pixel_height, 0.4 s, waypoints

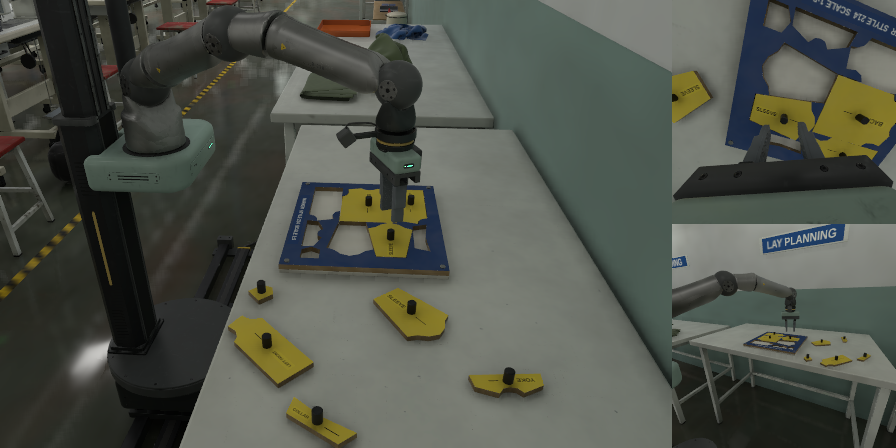R 100 459 867, 0 100 0, -33 0 95, 38. Base. Camera 541, 0 49 87, 100 0 0

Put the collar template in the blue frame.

R391208081 B500487500
